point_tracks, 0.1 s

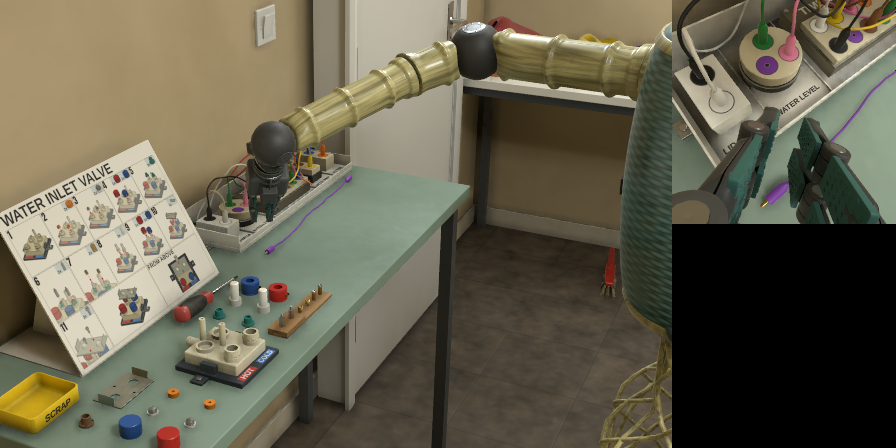R -157 -34 2079, -16 52 84, 98 -3 21, 20. Base. Camera 906, 0 -91 -41
0: (266.3, 175.1, 1.978)
1: (250.9, 207.1, 2.074)
2: (269.9, 206.5, 2.083)
base: (0.000, 0.000, 0.000)

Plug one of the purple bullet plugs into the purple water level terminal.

0: (263.4, 168.6, 1.990)
1: (253.6, 207.9, 2.079)
2: (272.8, 208.6, 2.081)
